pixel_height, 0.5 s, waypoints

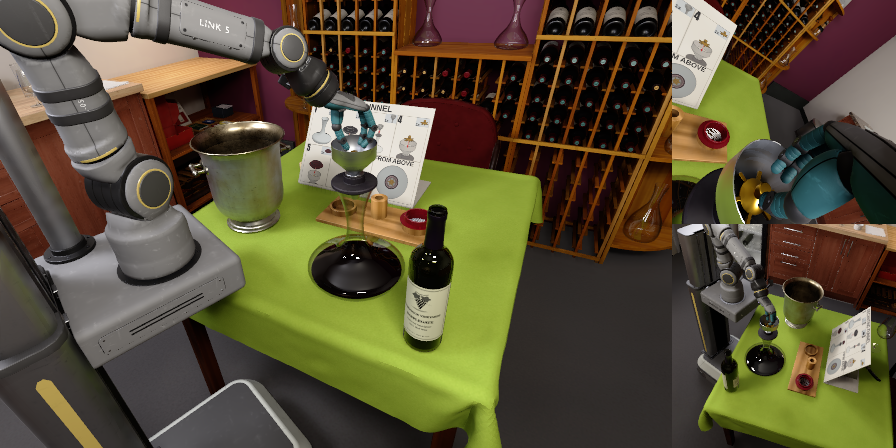R 23 274 695, 8 100 3, 93 -9 35, 20, tips 12 23 105, 18 55 105, 3 56 105. Base. Camera 611, -2 55 83, 100 4 0

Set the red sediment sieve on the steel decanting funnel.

R376120361500508502539t500478500i500522500m500522500 B500500500
